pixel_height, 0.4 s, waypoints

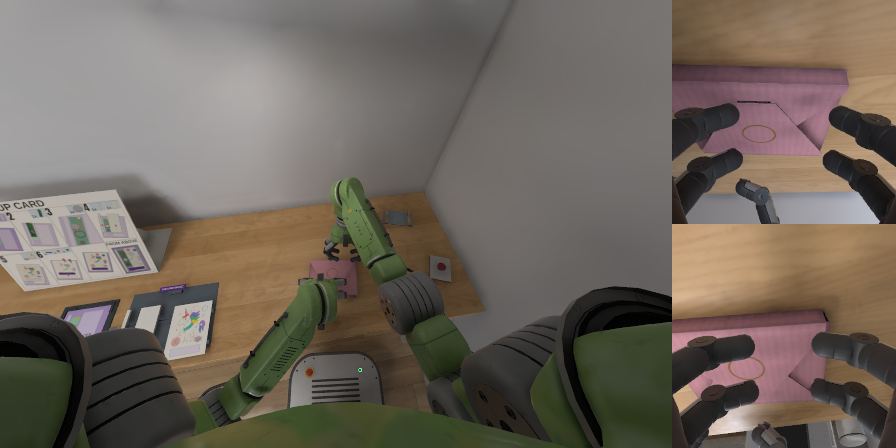R 30 690 344, -1 96 -27, 100 -1 -5, 36, tips 18 -26 131, 18 26 131, -18 26 131, -18 -26 131. L -39 687 243, 1 89 46, -100 1 0, 60, tips 19 38 138, 18 -38 138, -18 -39 138, -18 38 139. Base. Head -2 55. Camera 747, 0 82 57, 100 0 0

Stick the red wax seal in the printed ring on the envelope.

R381259057512520495501t500500500i500500500m500500500r500500500 L294268067462500501500t500500500i500500500m500500500r500500500 B500500500 E500499
